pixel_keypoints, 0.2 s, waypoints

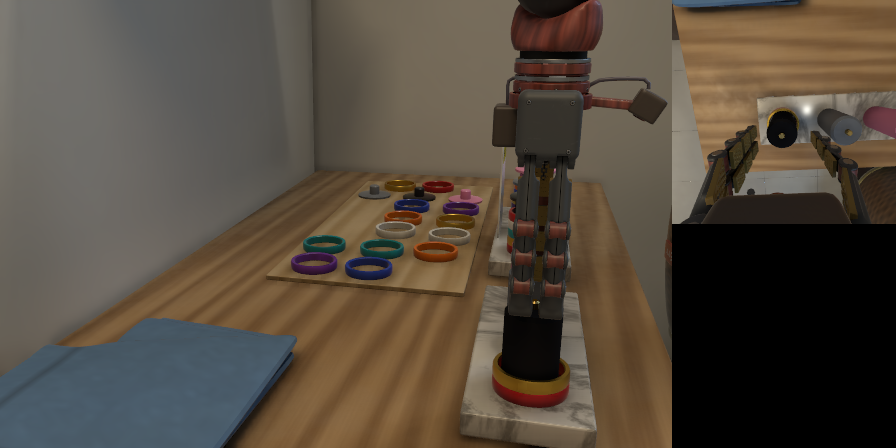R 189 53 654, 1 96 27, 28 -26 93, 84. Base. Camera 372, -1 -96 -27

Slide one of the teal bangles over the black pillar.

R692361531684570532686522528 B500500500
